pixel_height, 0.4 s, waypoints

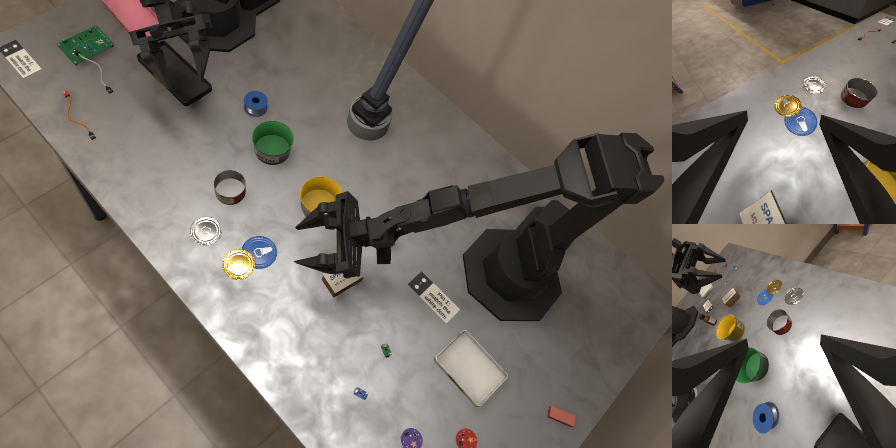R -182 839 705, 29 65 -70, -92 39 -2, 66. L 57 893 397, -81 59 -2, 0 3 100, 66. Camera 1028, 12 89 44, 99 -13 0

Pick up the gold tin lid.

R193108175508491471500 L241255031509462468500
